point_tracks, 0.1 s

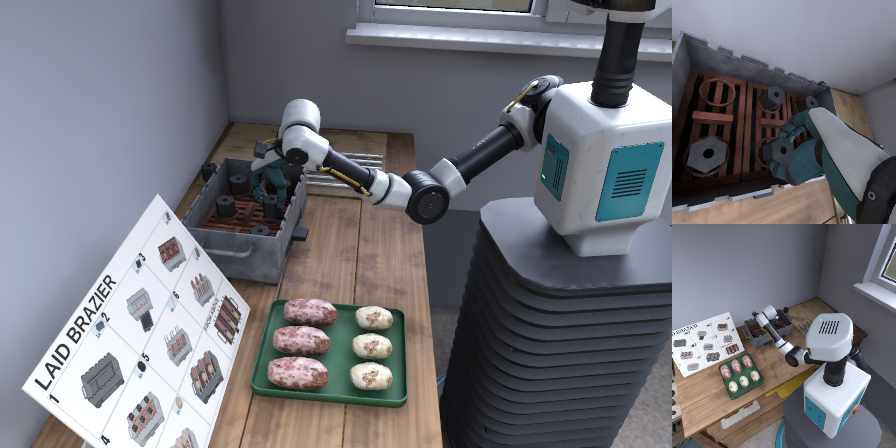R -146 -53 1197, 8 87 49, -78 -25 57, 35, tips 15 22 124, 23 72 125, 6 71 125, -10 43 56, -22 42 51. Base. Camera 1561, 3 -82 -57
0: (262.9, 149.7, 1.138)
1: (279.3, 202.2, 1.182)
2: (262.0, 196.7, 1.213)
3: (0.015, 0.022, 0.124)
4: (0.023, 0.072, 0.125)
5: (0.006, 0.071, 0.125)
6: (-0.010, 0.043, 0.056)
7: (-0.022, 0.042, 0.051)
base: (0.000, 0.000, 0.000)

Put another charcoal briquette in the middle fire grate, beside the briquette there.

0: (263.3, 151.5, 1.140)
1: (277.1, 203.0, 1.189)
2: (264.2, 198.8, 1.212)
3: (0.016, 0.032, 0.122)
4: (0.023, 0.066, 0.124)
5: (0.006, 0.066, 0.124)
6: (-0.010, 0.042, 0.056)
